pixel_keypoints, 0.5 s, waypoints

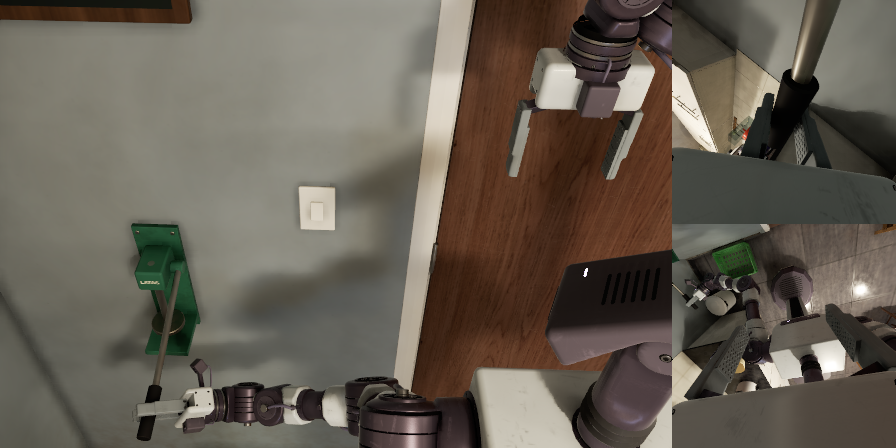R 270 -71 709, 0 74 67, 100 3 -3, 104. L -379 355 1108, -87 -6 -49, -44 53 72, 26. Camera 1999, 1 -74 -67

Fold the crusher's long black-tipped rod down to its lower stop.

R752275500671408500775412500 L365770502298792520309768485
